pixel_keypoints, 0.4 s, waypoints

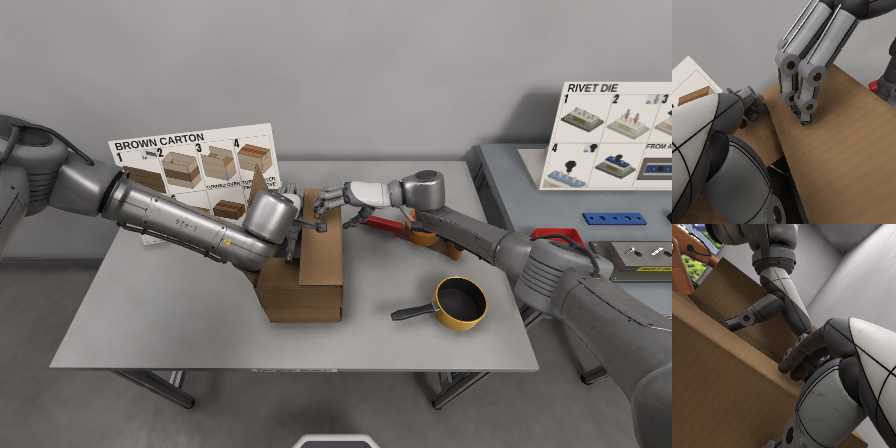R -6 -12 813, -65 48 59, -76 -39 -52, 75, tips 11 5 134, 24 95 135, 6 96 136, -12 97 131. L -96 17 802, 0 59 81, 1 81 -59, 104, tips 6 40 114, 26 -143 111, 6 -145 111, -12 -143 109. Base. Head 0 52. Camera 1589, 0 -62 -79

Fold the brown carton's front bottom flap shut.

R531454504509503499485484510t500500500i500499500m500491499r500500500 L443420395447511411454444413t501492507i499510510m500512511r500511510 B500500500
